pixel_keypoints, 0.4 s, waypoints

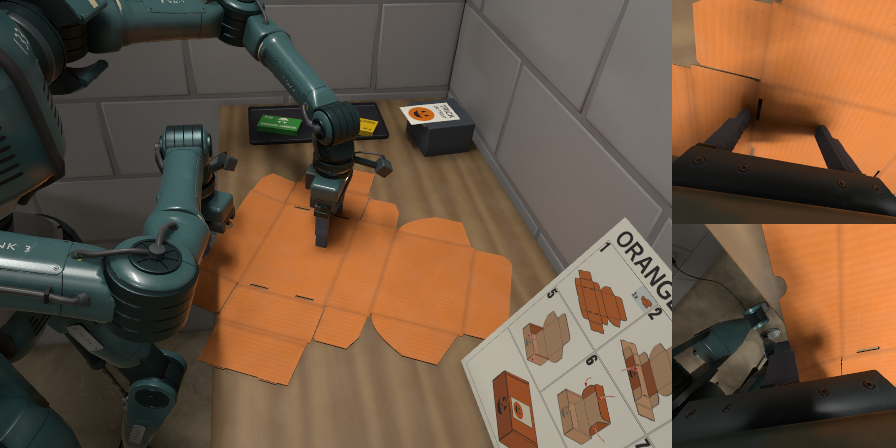R -226 45 912, -5 75 66, 96 22 -18, 0. L -11 -2 988, -6 75 66, -28 62 -73, 91. Base. Camera 660, 4 -76 -65

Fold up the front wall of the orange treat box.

R361436468369519475379523474 L495424509481533507499474510 B500500500
